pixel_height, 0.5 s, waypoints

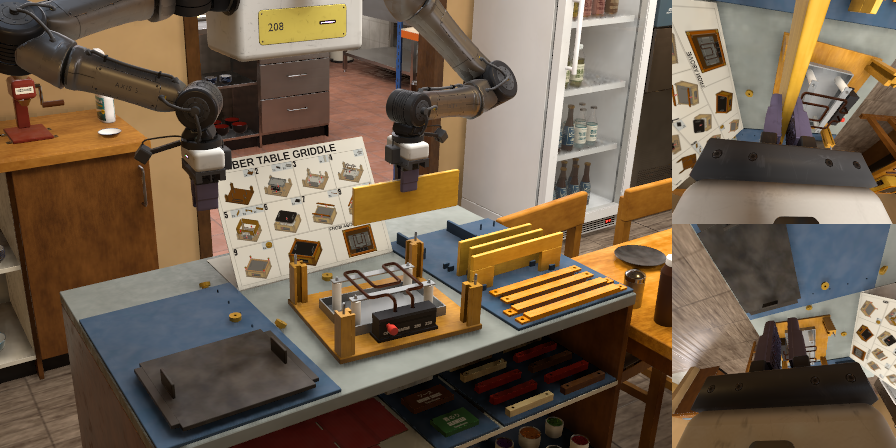R -232 513 1340, 0 100 -1, -42 1 91, 13. L 155 605 1683, 0 100 0, 45 0 -89, 10. Base. Camera 846, 0 38 92, 100 0 0

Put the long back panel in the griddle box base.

R204200334500500500500 L363203214499504500490
